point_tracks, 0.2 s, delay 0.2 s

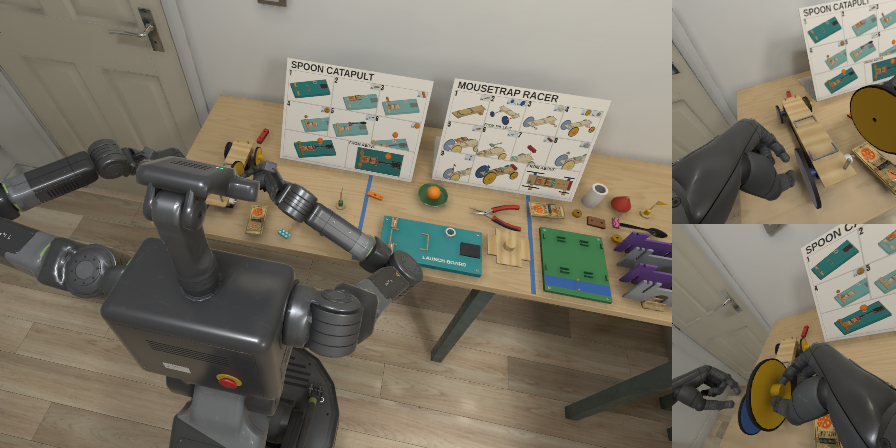R -243 -115 1117, -89 10 44, 22 -74 63, 7, tips 15 31 124, 15 61 126, 6 45 63, -10 43 56, -22 42 51. L -401 -121 1166, 44 58 69, -21 81 -55, 5, tips 15 -33 124, 15 -61 125, 6 -44 74, -10 -40 66, -21 -39 60. Base. Camera 1023, 2 -56 -83
0: (280.3, 171.8, 1.065)
1: (239.9, 182.5, 1.109)
2: (243.7, 175.5, 1.126)
3: (0.015, 0.031, 0.124)
4: (0.015, 0.061, 0.126)
5: (0.006, 0.045, 0.063)
6: (-0.010, 0.043, 0.056)
7: (-0.022, 0.042, 0.051)
10: (155.7, 147.5, 1.083)
11: (185.8, 182.0, 1.159)
12: (189.4, 175.2, 1.172)
13: (0.015, -0.033, 0.124)
14: (0.015, -0.061, 0.125)
15: (0.006, -0.044, 0.074)
16: (-0.010, -0.040, 0.066)
17: (-0.021, -0.039, 0.060)
base: (0.000, 0.000, 0.000)

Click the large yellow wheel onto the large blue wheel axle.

0: (283.2, 194.3, 1.130)
1: (245.3, 202.5, 1.176)
2: (247.9, 197.4, 1.189)
3: (0.016, 0.041, 0.121)
4: (0.017, 0.053, 0.124)
6: (-0.010, 0.042, 0.056)
7: (-0.021, 0.042, 0.051)
10: (161.7, 162.6, 1.122)
11: (190.4, 195.0, 1.198)
12: (193.9, 188.2, 1.211)
13: (0.015, -0.032, 0.124)
15: (0.006, -0.043, 0.073)
